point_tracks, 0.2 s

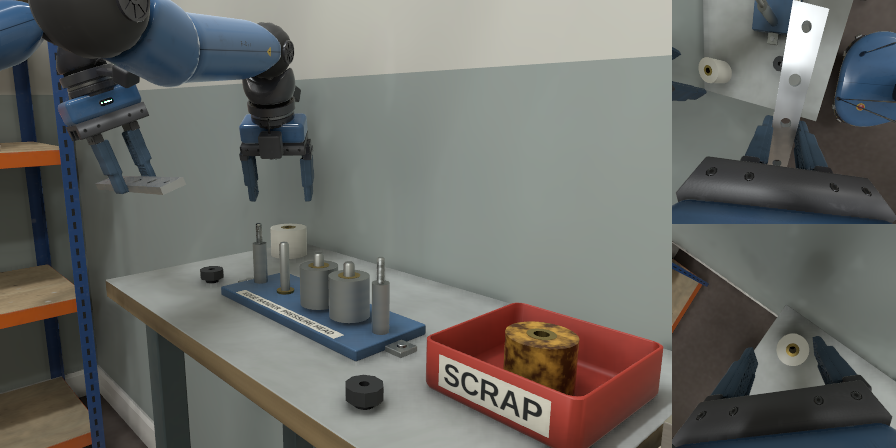R -88 -53 911, 4 84 53, 100 0 -8, 78. L -280 -62 787, 29 90 32, -72 43 -55, 32. Base. Camera 239, -1 -98 -21
0: (272.2, 119.5, 0.847)
1: (249.8, 190.1, 0.915)
2: (310.2, 189.9, 0.907)
10: (95.4, 93.4, 0.749)
11: (115.1, 185.2, 0.773)
12: (149.2, 170.8, 0.801)
base: (0.000, 0.000, 0.000)

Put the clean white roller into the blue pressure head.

0: (281.2, 137.0, 0.849)
1: (255.4, 206.6, 0.913)
2: (316.4, 205.6, 0.914)
10: (95.5, 93.0, 0.748)
11: (126.0, 180.3, 0.781)
12: (139.2, 174.8, 0.792)
